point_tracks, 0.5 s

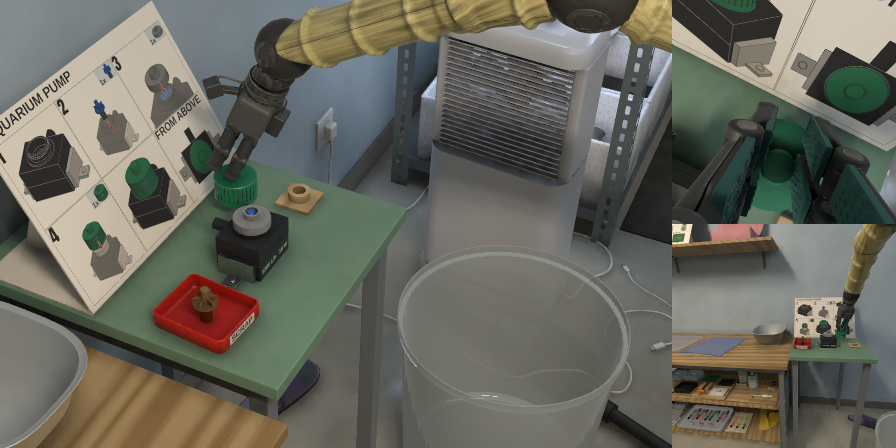R -165 -99 1728, -41 63 66, 27 -60 75, 22. Camera 1109, 1 -78 -63
0: (256.0, 103.7, 1.649)
1: (223.3, 166.2, 1.712)
2: (232.5, 151.0, 1.744)

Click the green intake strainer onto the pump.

0: (264.5, 80.7, 1.553)
1: (232.1, 145.0, 1.622)
2: (236.0, 137.3, 1.637)
